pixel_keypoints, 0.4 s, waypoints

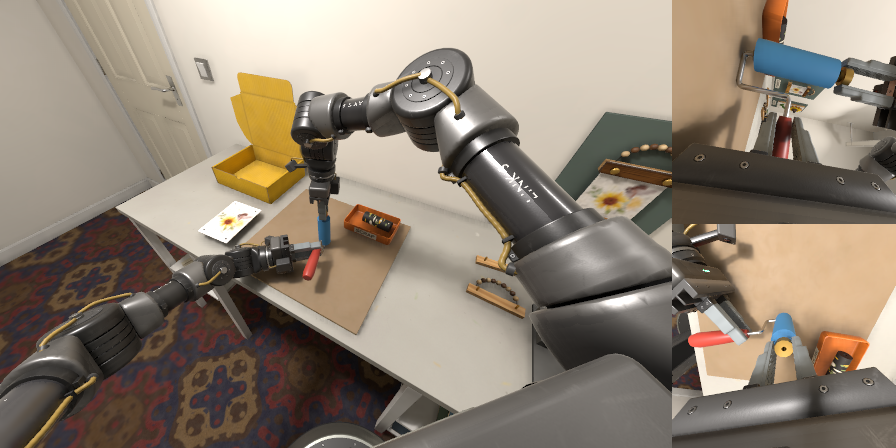R -36 -34 700, 0 72 69, 13 -69 71, 23. L -55 72 695, 98 -15 16, 0 -72 -69, 22. Base. Head -16 44. Camera 1413, 0 -72 -69

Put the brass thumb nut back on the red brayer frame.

R485430503486487510488478496 L437547500479533511480539489 B500500500
